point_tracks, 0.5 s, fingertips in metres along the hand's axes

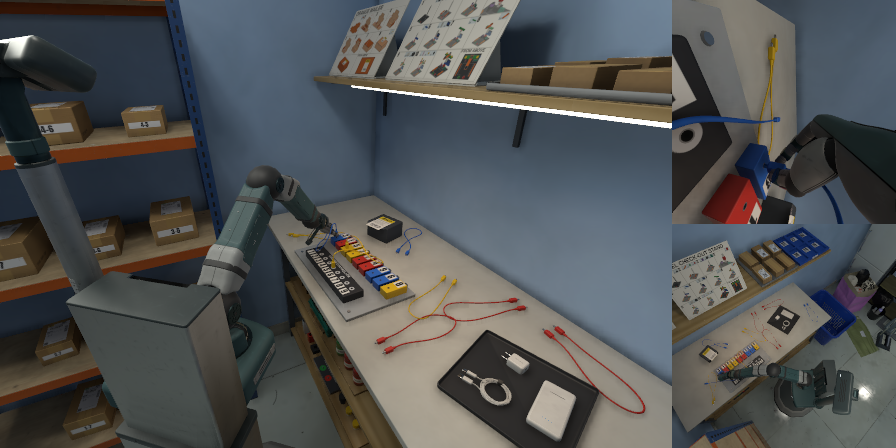R -4 39 1434, 67 47 57, -38 -44 81, 1, tips 16 35 123, 16 56 126, 7 45 63. Base. Camera 742, -3 -89 -45
0: (314.6, 218.7, 1.365)
1: (335.1, 233.1, 1.425)
2: (333.3, 230.8, 1.442)
3 thumb: (0.016, 0.035, 0.123)
4 index: (0.016, 0.056, 0.126)
5 middle: (0.007, 0.045, 0.063)
base: (0.000, 0.000, 0.000)

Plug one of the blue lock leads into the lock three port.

0: (315.3, 221.3, 1.370)
1: (335.7, 235.5, 1.430)
2: (333.9, 233.4, 1.446)
3 thumb: (0.021, 0.060, 0.113)
4 index: (0.021, 0.030, 0.112)
